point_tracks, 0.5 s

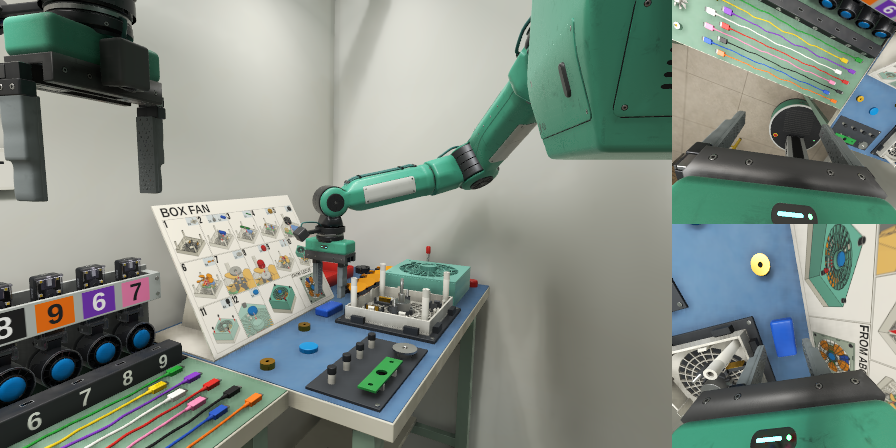R -15 155 963, -1 99 13, -84 -8 54, 53. L -204 -36 357, -1 99 13, 30 -12 95, 110. Base. Camera 336, 1 -99 -13
0: (329.1, 238.6, 0.948)
1: (341.8, 291.8, 0.944)
2: (316.0, 286.6, 0.983)
10: (89.9, 36.5, 0.342)
11: (152.8, 180.1, 0.419)
12: (23.4, 184.3, 0.296)
base: (0.000, 0.000, 0.000)

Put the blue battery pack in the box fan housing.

0: (328.9, 243.7, 0.949)
1: (341.7, 296.8, 0.945)
2: (315.9, 291.5, 0.984)
10: (89.7, 36.6, 0.342)
11: (152.8, 180.2, 0.419)
12: (23.3, 184.4, 0.296)
